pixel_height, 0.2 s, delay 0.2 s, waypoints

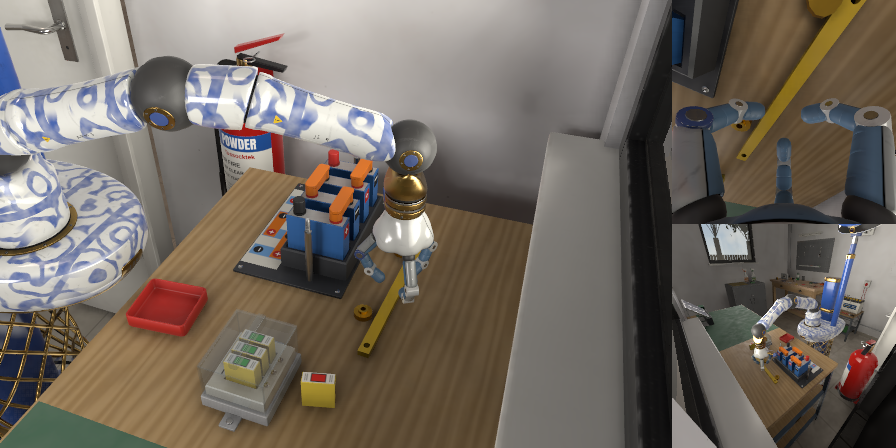R 101 656 702, 1 100 0, 93 -1 -36, 44, tips 0 -32 137, 25 14 132, -26 15 132. Base. Camera 692, 0 61 80, 100 0 0

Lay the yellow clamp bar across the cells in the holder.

R398285031500502500499t500501496i502501501m498500501 B500500500
